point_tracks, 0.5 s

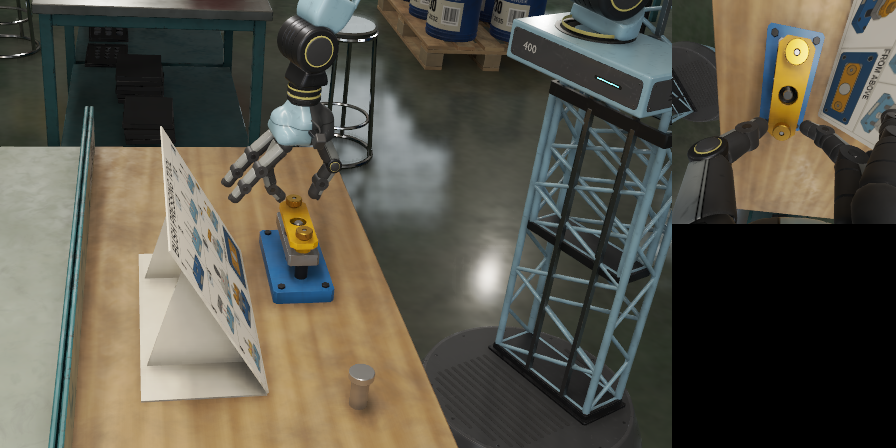R -71 -64 1687, -8 87 49, -95 8 -30, 43, tips 0 -34 176, 30 123 158, 0 32 178, -30 123 158. Camera 928, 9 -87 -49
0: (300.6, 128.3, 1.629)
1: (312.7, 187.2, 1.697)
2: (279.9, 189.5, 1.678)
3: (0.000, -0.034, 0.176)
4: (0.030, 0.123, 0.158)
5: (0.000, 0.032, 0.178)
6: (-0.030, 0.123, 0.158)

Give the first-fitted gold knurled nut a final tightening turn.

0: (298.6, 124.0, 1.652)
1: (310.1, 182.2, 1.721)
2: (277.9, 184.2, 1.701)
4: (0.030, 0.124, 0.157)
6: (-0.030, 0.125, 0.157)
